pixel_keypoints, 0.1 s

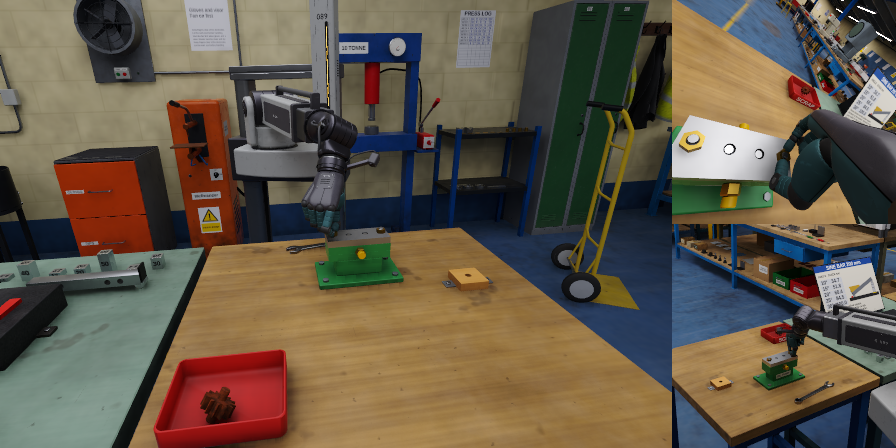R -10 28 773, 3 93 36, -30 36 -89, 0, tips 17 34 104, 19 61 104, 7 32 70, -8 28 65, -17 31 57. Base. Camera 394, -2 -93 -36

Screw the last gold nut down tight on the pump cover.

R494436500498516497491520503t501505497i501494497m500500499r500500498l500500501 B500500500
